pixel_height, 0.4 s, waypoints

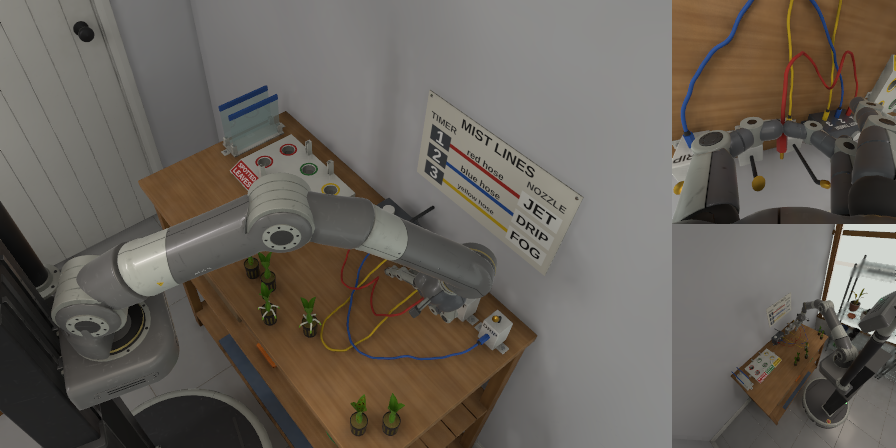R 209 1126 725, -16 91 38, -60 -40 69, 0, tips 0 -14 158, 30 94 176, 0 9 160, -30 94 176. Camera 1258, 0 77 64, 100 0 0

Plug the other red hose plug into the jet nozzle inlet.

R436317047501501500500t500509495i500500500m500486492r500500500
